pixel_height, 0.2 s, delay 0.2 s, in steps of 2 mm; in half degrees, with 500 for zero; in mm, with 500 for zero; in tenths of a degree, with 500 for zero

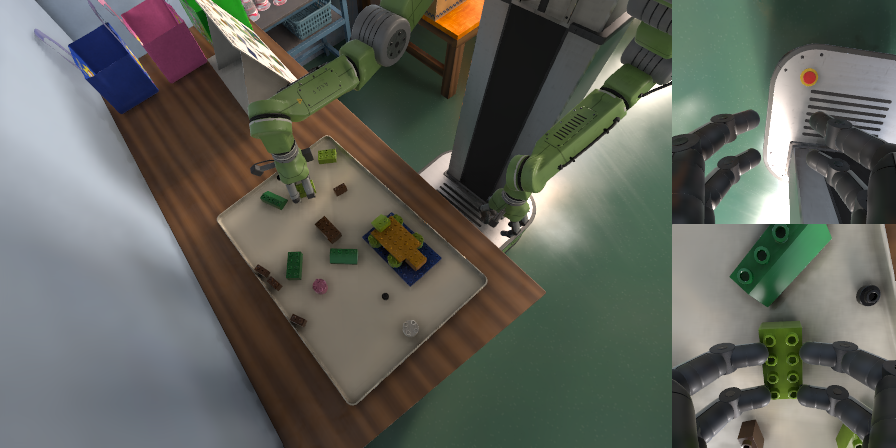R -211 736 467, 0 100 0, -27 0 96, 22, tips 19 -18 130, 18 19 131, -18 17 129, -18 -19 130. L 312 957 433, 0 100 0, -71 0 70, 40, tips 18 28 146, 18 -28 146, -18 -28 146, -18 28 146. Base. Camera 1516, -15 89 43, 99 17 0

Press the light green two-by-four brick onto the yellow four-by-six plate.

R300182403500501500485t500505498i500491496m500496498r500508497 L498221280500500500501t500500500i500499500m500499500r500501500 B500500500
